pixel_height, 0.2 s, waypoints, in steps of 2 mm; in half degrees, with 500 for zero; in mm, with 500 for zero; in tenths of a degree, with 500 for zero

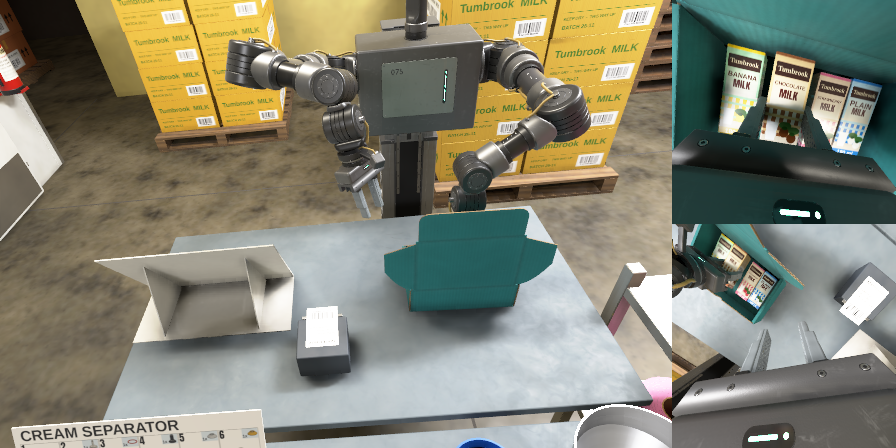R 28 610 798, 24 96 -17, -65 3 -76, 40. L 271 852 793, 0 94 -34, -100 0 1, 47. Base. Camera 1685, -6 63 77, 100 9 0

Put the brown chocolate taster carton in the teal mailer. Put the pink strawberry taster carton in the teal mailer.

R371206538 L466276410500500500496 B500500500
